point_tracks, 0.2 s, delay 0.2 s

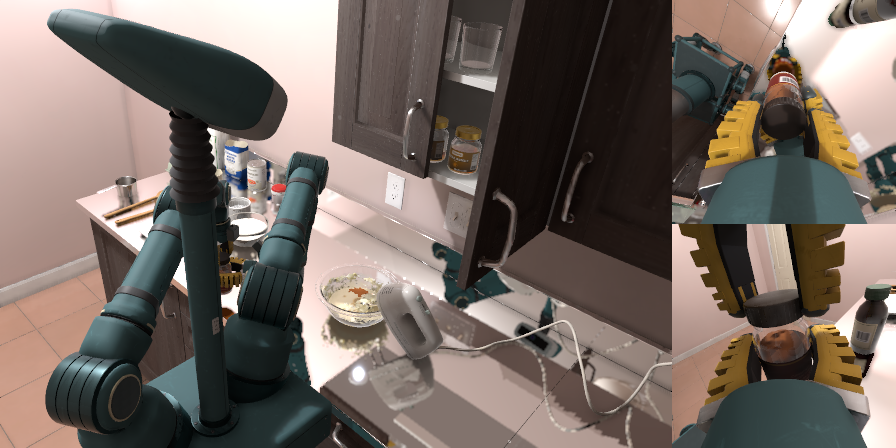R -320 133 1547, -100 -5 -3, 0 -50 87, 51. L -319 89 1522, -5 86 51, 33 -47 82, 45. Camera 1020, 5 -86 -51
0: (263.5, 272.5, 1.550)
1: (218.1, 278.2, 1.516)
2: (222.7, 263.5, 1.578)
10: (216.2, 217.7, 1.461)
11: (224.8, 249.4, 1.549)
12: (212.9, 261.6, 1.496)

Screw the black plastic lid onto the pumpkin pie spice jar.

0: (263.1, 271.9, 1.550)
1: (218.1, 276.7, 1.521)
2: (222.0, 264.0, 1.573)
10: (217.1, 218.3, 1.463)
11: (229.0, 253.7, 1.536)
12: (210.2, 258.5, 1.512)
